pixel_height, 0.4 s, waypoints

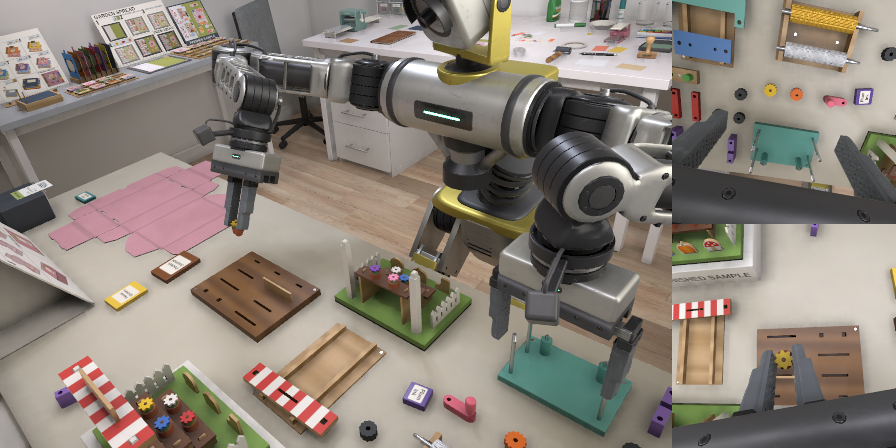R -218 429 713, -28 87 -41, -83 -1 55, 18. L 179 421 369, 0 100 0, -68 0 73, 110. Base. Camera 617, -6 54 84, 99 12 0

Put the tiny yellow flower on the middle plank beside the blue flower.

R236219189499500500483 L550351197500500500500 B464502441
